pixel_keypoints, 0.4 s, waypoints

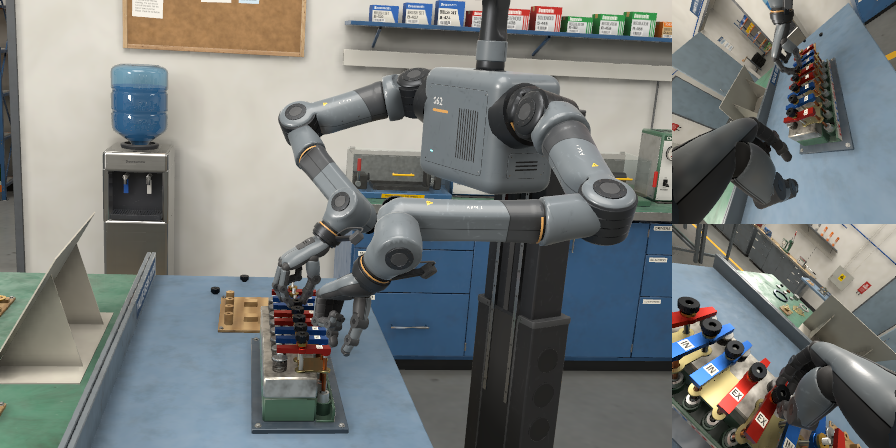R -81 159 1676, -5 97 23, -97 0 -25, 13, tips 9 33 122, 25 63 123, 6 62 124, -13 40 60. L 4 199 1345, -18 98 11, 66 21 -73, 13, tips 16 -26 123, 25 -67 125, 6 -43 74, -13 -40 67. Base. Camera 719, 5 -97 -23

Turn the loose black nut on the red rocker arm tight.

R463529499465612496456611502t514531486i499487495m500487494r500501497 L515572500509680499494669502t500500500i500500500m500500500r500500500 B500500499
